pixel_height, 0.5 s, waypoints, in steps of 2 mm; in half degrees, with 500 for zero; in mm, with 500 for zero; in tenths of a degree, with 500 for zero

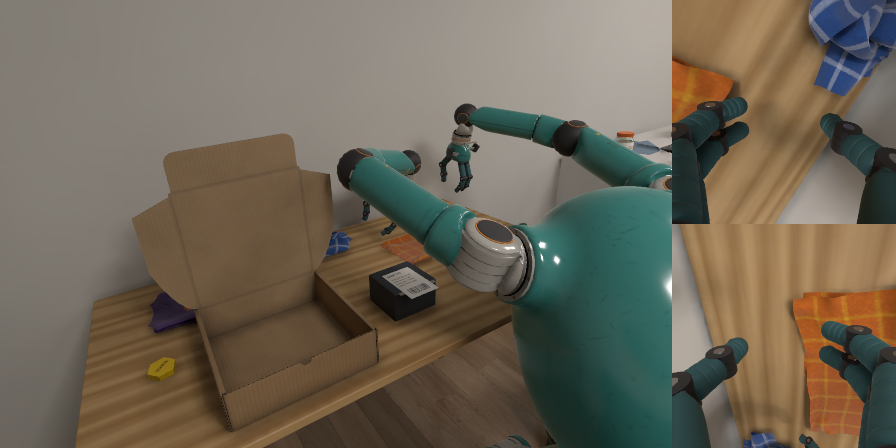R 365 420 1268, -10 98 19, 46 21 -86, 60, tips 0 -39 145, 12 38 147, -12 38 147. L 87 491 1134, -41 88 25, -75 -48 45, 60, tips 0 40 146, 12 -38 147, -12 -38 147. Base. Camera 1362, -3 39 92, 100 9 0

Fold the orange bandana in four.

R451182471500500500501t500499500i500500500m500500500 L376216446500500500501t500500500i500500500m500500500
